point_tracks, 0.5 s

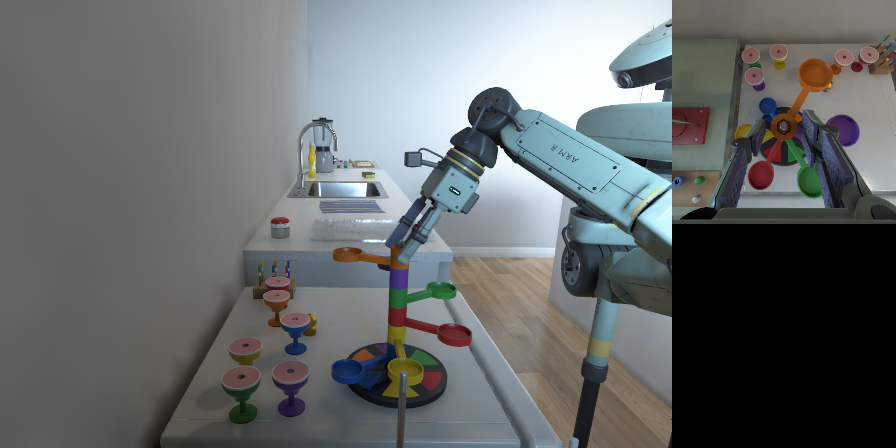R 111 39 680, -54 82 21, 2 -24 97, 45. Base. Camera 1292, 0 -97 -25
0: (446.8, 185.8, 0.654)
1: (406.0, 253.3, 0.648)
2: (400.4, 241.4, 0.712)
base: (0.000, 0.000, 0.000)

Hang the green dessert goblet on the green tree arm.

0: (449.5, 162.3, 0.643)
1: (411.6, 233.6, 0.621)
2: (399.7, 219.6, 0.707)
